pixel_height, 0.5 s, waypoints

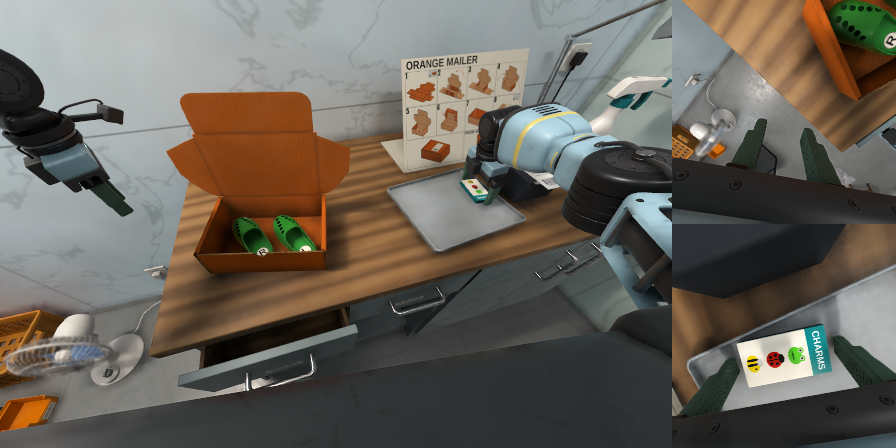R 436 460 532, 21 98 2, 16 -1 -99, 110. L -411 299 304, 1 100 1, 73 0 -69, 40. Base. Head -8 50. Camera 482, 0 77 64, 100 0 0

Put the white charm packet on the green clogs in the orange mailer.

R475188019500500500498 L118201183 B500500500
